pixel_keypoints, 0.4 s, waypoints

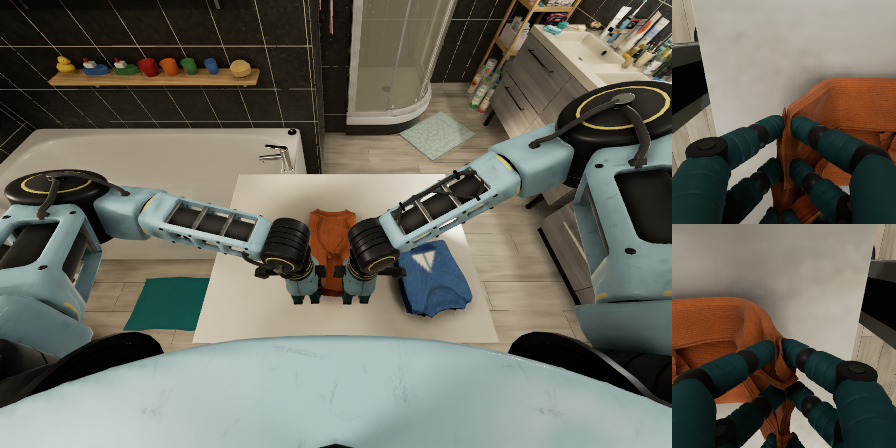R 40 157 539, -8 56 83, 1 83 -56, 0, tips 19 -12 130, 19 4 131, -19 9 133, -19 -5 131. L -61 157 538, 8 56 83, 0 -83 56, 1, tips 18 11 130, 19 -6 131, -19 -6 132, -19 10 132. Base. Head 0 60. Camera 656, 0 -50 -87

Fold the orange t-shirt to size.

R524527491515560489516572488t500527484i500461465m500456464r500541465 L462527491474561485473570492t500472482i500540466m500543463r500457465 B500500500
